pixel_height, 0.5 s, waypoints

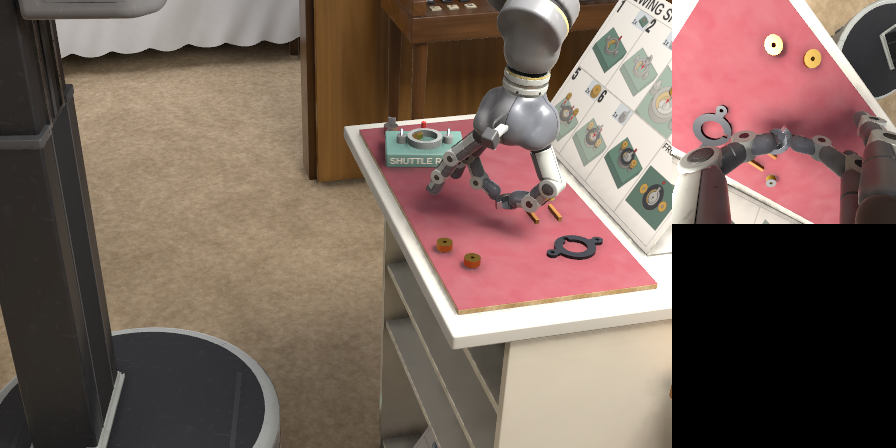R 238 658 1174, -6 100 5, -80 -8 60, 16, tips 0 -22 158, 30 97 175, 0 17 160, -30 97 175. Base. Camera 717, 0 51 86, 100 1 0

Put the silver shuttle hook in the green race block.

R490152109490544460485t500505498i500499501m500489494r500499501 B500500500
